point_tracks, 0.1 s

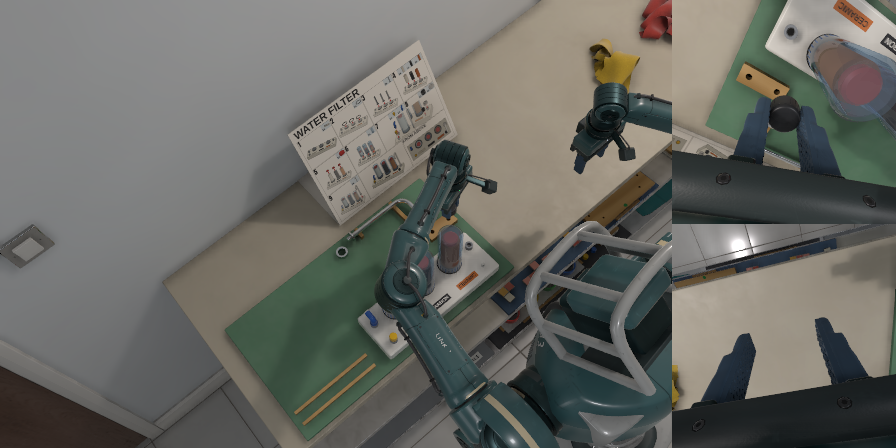R 566 -144 1507, 13 46 88, -78 60 -20, 54. L 262 -37 1544, 14 47 87, -56 77 -32, 25. Base. Camera 2393, -13 -46 -88
0: (599.7, 127.4, 1.401)
1: (599.9, 149.0, 1.514)
2: (576.6, 168.3, 1.499)
10: (449.9, 179.3, 1.439)
11: (444.4, 214.1, 1.536)
12: (454.2, 199.3, 1.551)
base: (0.000, 0.000, 0.000)

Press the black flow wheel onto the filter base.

0: (599.9, 127.3, 1.401)
1: (600.0, 149.0, 1.514)
2: (576.7, 168.3, 1.499)
10: (464.5, 184.9, 1.398)
11: (461.1, 216.1, 1.500)
12: (464.6, 208.8, 1.507)
